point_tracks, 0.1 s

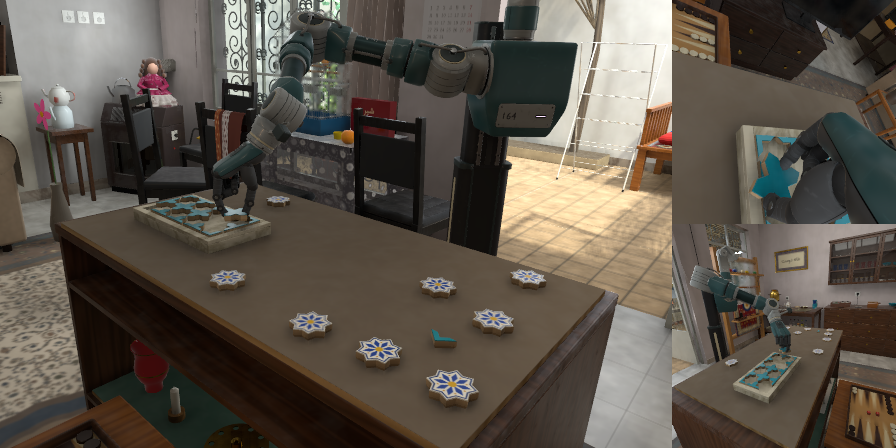R -206 -29 1042, -3 94 33, -97 6 -24, 15, tips 15 25 125, 15 66 125, 6 45 63, -10 41 57, -21 41 52. Base. Camera 1229, 3 -94 -33
0: (230.9, 150.3, 1.002)
1: (242.2, 208.3, 1.046)
2: (224.6, 209.2, 1.037)
3: (0.015, 0.025, 0.125)
4: (0.015, 0.066, 0.125)
5: (0.006, 0.045, 0.063)
6: (-0.010, 0.041, 0.057)
7: (-0.021, 0.041, 0.052)
base: (0.000, 0.000, 0.000)

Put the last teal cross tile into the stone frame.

0: (217.7, 148.8, 1.031)
1: (225.3, 205.7, 1.071)
2: (215.5, 205.7, 1.069)
3: (0.016, 0.039, 0.122)
4: (0.017, 0.053, 0.122)
5: (0.006, 0.045, 0.062)
6: (-0.010, 0.042, 0.056)
7: (-0.021, 0.041, 0.051)
